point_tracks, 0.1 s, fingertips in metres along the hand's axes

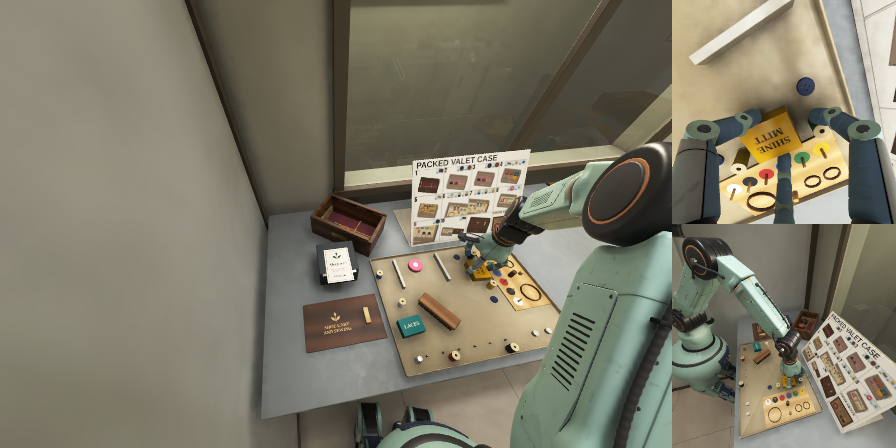R 457 130 733, 0 60 80, 75 -53 40, 64, tips 0 -38 147, 35 20 146, -35 21 146. Base. Camera 665, 0 -66 -75
0: (495.4, 243.4, 0.637)
1: (467.9, 270.6, 0.717)
2: (480.8, 255.4, 0.750)
3 thumb: (0.000, -0.038, 0.147)
4 index: (0.035, 0.020, 0.146)
5 middle: (-0.035, 0.021, 0.146)
base: (0.000, 0.000, 0.000)

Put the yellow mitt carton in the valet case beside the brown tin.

0: (495.4, 243.4, 0.637)
1: (468.1, 270.3, 0.717)
2: (480.6, 255.6, 0.749)
4 index: (0.031, 0.018, 0.146)
5 middle: (-0.037, 0.021, 0.146)
